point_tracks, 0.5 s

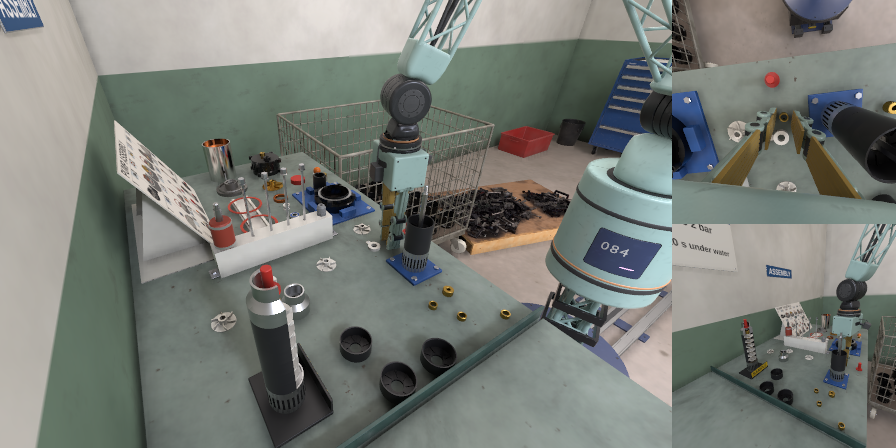R 141 31 822, 1 83 55, 28 53 -80, 31. Base. Camera 508, -1 -83 -55
0: (393.6, 194.1, 0.756)
1: (385.4, 229.7, 0.842)
2: (393.5, 240.6, 0.801)
base: (0.000, 0.000, 0.000)

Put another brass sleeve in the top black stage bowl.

0: (393.6, 194.2, 0.756)
1: (387.0, 232.0, 0.834)
2: (391.7, 238.3, 0.810)
